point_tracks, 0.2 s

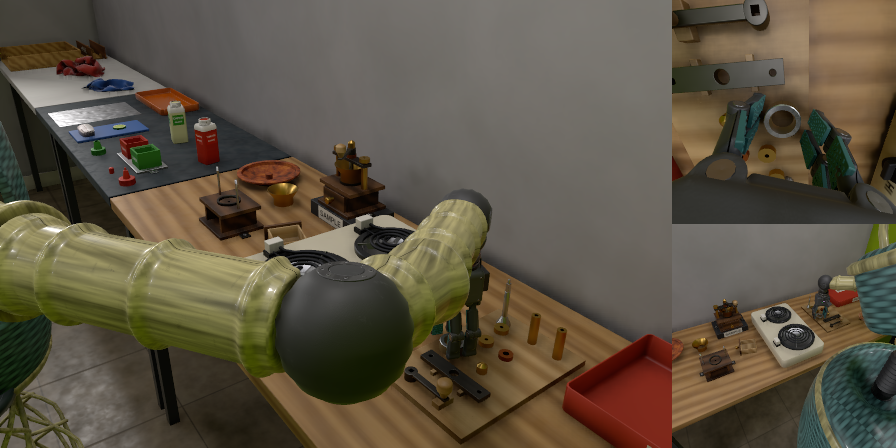R 203 194 1025, 1 89 45, -24 -43 87, 58. Base. Camera 667, -1 -90 -44
0: (457.3, 275.8, 0.972)
1: (461.5, 348.9, 0.991)
2: (442.8, 321.9, 1.059)
base: (0.000, 0.000, 0.000)

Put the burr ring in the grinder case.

0: (457.1, 276.0, 0.971)
1: (456.6, 342.3, 1.007)
2: (446.9, 328.3, 1.042)
